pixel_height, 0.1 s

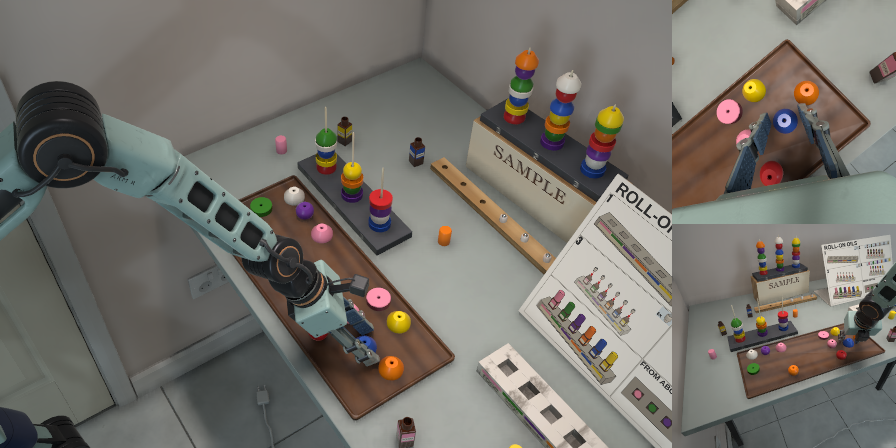R 43 1060 680, 49 87 6, 13 -1 -99, 50. Camera 1091, 0 75 66, 100 1 0

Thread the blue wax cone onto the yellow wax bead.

R364340031500500500486
